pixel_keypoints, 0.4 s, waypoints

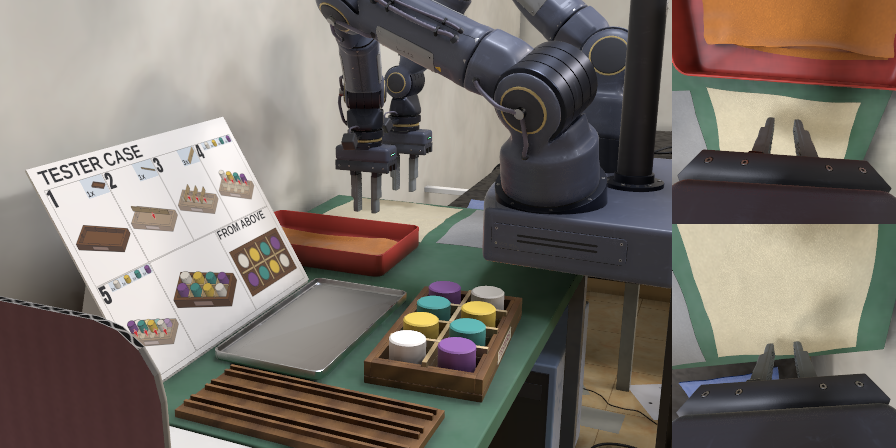R 148 -84 1768, 2 96 28, -89 -11 45, 27. L 60 -36 1608, 2 96 28, -89 -11 44, 27. Base. Camera 472, -2 -96 -28

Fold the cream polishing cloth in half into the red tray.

R567384506577466506557463506 L529409506519496506540499506 B500500500
